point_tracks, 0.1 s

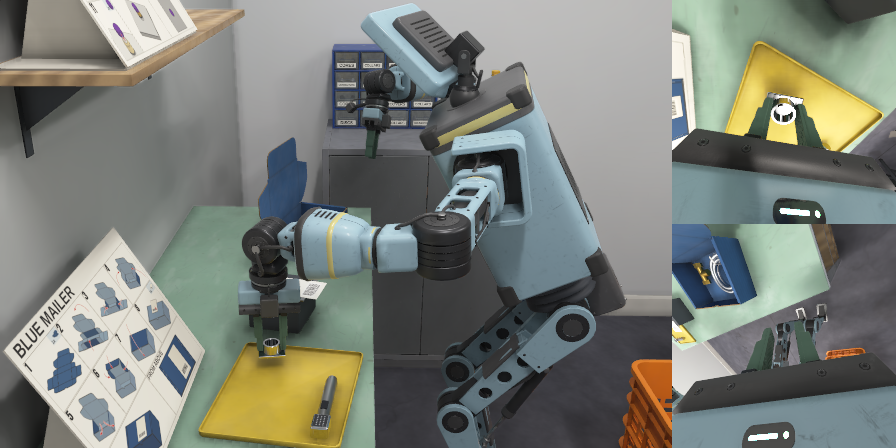R 100 -202 2037, -12 99 -2, 28 6 96, 30. L -121 223 1331, 1 93 36, 100 -4 7, 31. Base. Camera 751, 0 -93 -37
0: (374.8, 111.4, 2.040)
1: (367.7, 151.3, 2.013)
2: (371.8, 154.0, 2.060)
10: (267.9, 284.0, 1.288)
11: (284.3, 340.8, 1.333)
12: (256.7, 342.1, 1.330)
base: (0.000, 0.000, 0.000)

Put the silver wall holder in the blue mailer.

0: (374.8, 111.4, 2.040)
1: (367.7, 151.3, 2.013)
2: (371.8, 153.9, 2.060)
10: (267.2, 256.4, 1.276)
11: (275.2, 315.0, 1.321)
12: (264.2, 315.6, 1.319)
